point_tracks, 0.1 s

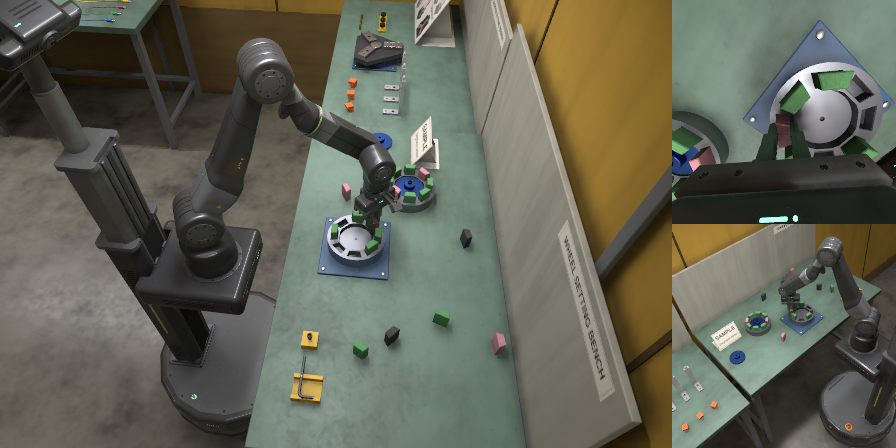R 106 -7 1319, 1 63 77, -78 49 -39, 17. Base. Camera 1949, 0 -64 -77
0: (374.1, 192.2, 1.226)
1: (376.4, 217.7, 1.326)
2: (366.8, 223.9, 1.312)
base: (0.000, 0.000, 0.000)

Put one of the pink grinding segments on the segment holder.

0: (374.1, 192.3, 1.226)
1: (379.3, 215.9, 1.331)
2: (363.7, 225.9, 1.307)
